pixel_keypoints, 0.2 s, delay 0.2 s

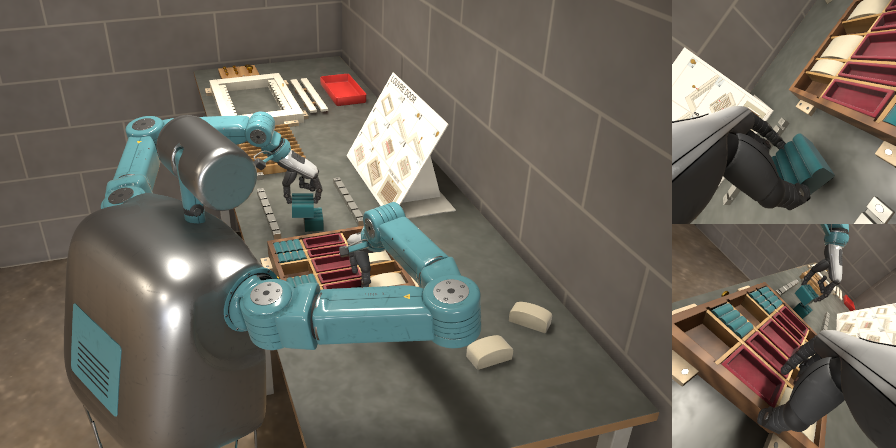R 53 115 1540, 1 86 51, -29 -49 82, 35, tips 15 12 125, 15 81 126, 7 44 74. L -85 -65 1822, -2 82 57, -100 1 -5, 34, tips 15 -12 124, 15 -79 125, 6 -44 63. Base. Camera 978, -2 -86 -52

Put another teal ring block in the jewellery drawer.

R574526472578609471566584475t500499500i500501500m500500500 L463426455457483463471489454t500489499i501510499m500500500 B500500500
